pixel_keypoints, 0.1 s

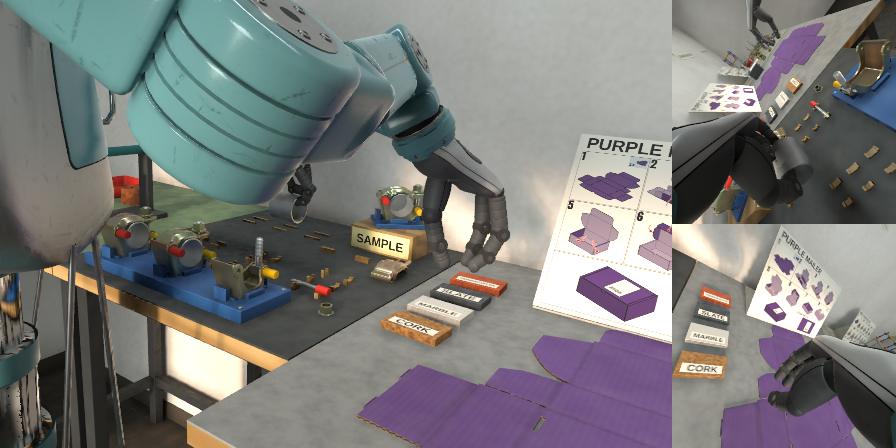R 135 37 630, -6 97 25, 96 -1 26, 17, tips 15 31 124, 21 63 126, 4 63 126. L -82 -33 995, 4 92 38, -83 -19 53, 13, tips 17 -27 107, 17 -67 108, 6 -44 74. Base. Camera 335, 6 -97 -25

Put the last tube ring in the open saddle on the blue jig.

R631388500602548499636546501t500500500i500500500m500500500 L437365442434467446452473443t500500500i500501499m500500500 B500500500
